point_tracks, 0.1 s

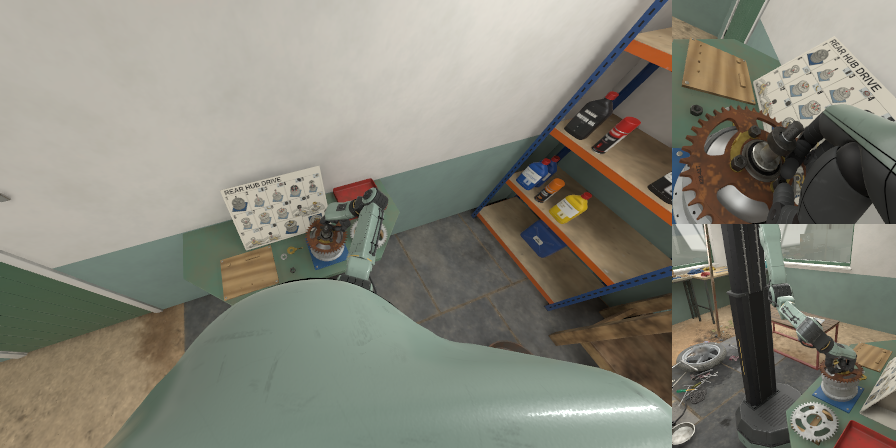R -9 18 994, -8 51 86, -96 -28 8, 0, tips 22 43 128, 25 70 131, 8 54 76, -13 51 68. Base. Head -14 58. Camera 992, 0 -53 -85
0: (335.2, 211.7, 0.891)
1: (335.2, 228.0, 0.993)
2: (330.6, 226.7, 0.995)
3: (0.022, 0.043, 0.128)
4: (0.025, 0.070, 0.131)
5: (0.008, 0.054, 0.076)
6: (-0.013, 0.051, 0.068)
base: (0.000, 0.000, 0.000)
head: (-0.243, 1.006)

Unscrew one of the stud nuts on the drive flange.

0: (334.7, 211.5, 0.889)
1: (335.0, 228.1, 0.991)
2: (330.5, 226.6, 0.993)
3: (0.022, 0.042, 0.128)
4: (0.025, 0.071, 0.131)
5: (0.008, 0.053, 0.076)
